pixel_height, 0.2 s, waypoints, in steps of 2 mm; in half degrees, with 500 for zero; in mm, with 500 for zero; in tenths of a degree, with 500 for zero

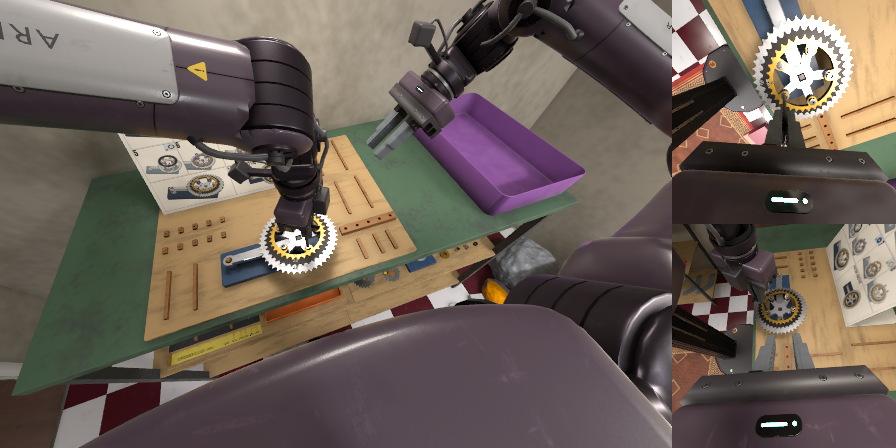R 78 266 358, -67 71 -24, -33 0 94, 24. L -57 373 243, 0 100 0, 20 0 98, 5. Base. Camera 1389, 0 83 56, 100 0 0

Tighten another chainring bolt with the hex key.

R377146561500500500500 L306229507500518501495 B500500500
